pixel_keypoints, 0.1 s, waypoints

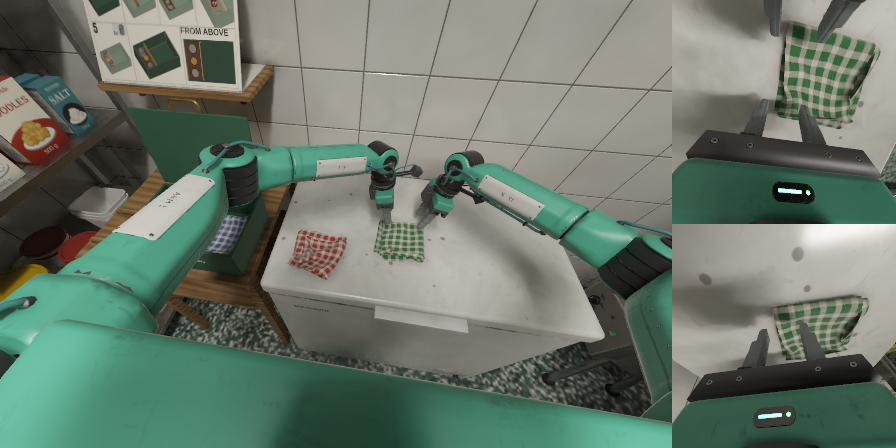R 267 -18 783, -27 62 74, -12 74 -66, 44. L 167 -32 795, 24 68 70, -17 73 -66, 44. Base. Head 9 52. Camera 654, 0 -62 -79

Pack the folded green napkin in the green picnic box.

R603460534580488529582510530 L546450532550503530550482528 B500500500 E498499
